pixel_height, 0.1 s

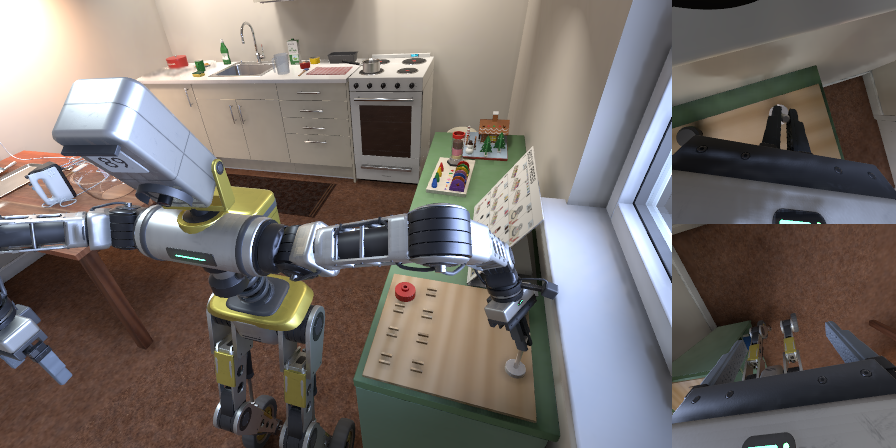R -575 525 367, 0 100 0, -95 0 32, 110. L 338 714 489, 31 88 -35, -75 0 -66, 9. Base. Camera 831, -6 59 81, 100 10 0

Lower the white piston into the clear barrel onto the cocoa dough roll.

L523340122500500500497 B500500500
